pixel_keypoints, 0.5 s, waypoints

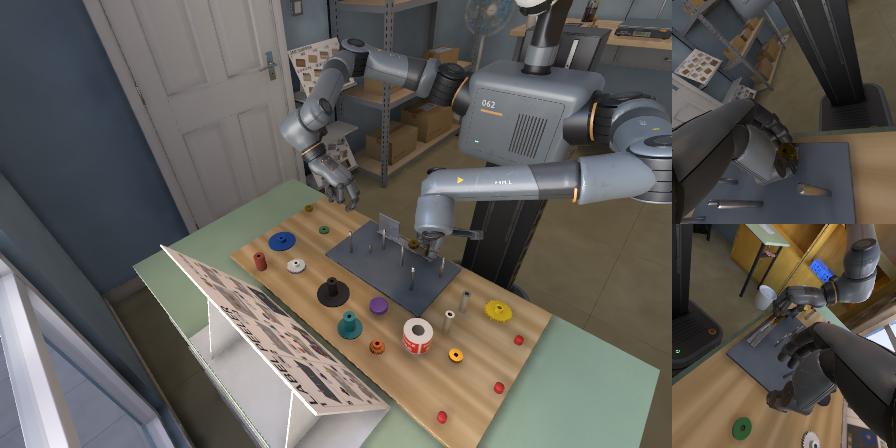R 13 -62 902, 6 77 64, 81 34 -48, 45, tips 17 16 124, 26 78 125, 6 78 124, -13 41 66. L 244 71 858, 6 77 63, -20 63 -75, 22, tips 17 -27 124, 25 -66 125, 6 -66 125, -13 -40 67. Base. Camera 662, -6 -77 -64

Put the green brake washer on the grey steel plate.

R501406500493459502515471498t500500500i500500500m500500500r500500499 L599485500593544509593535491t503474490i499515495m500513494r500500497 B500500500
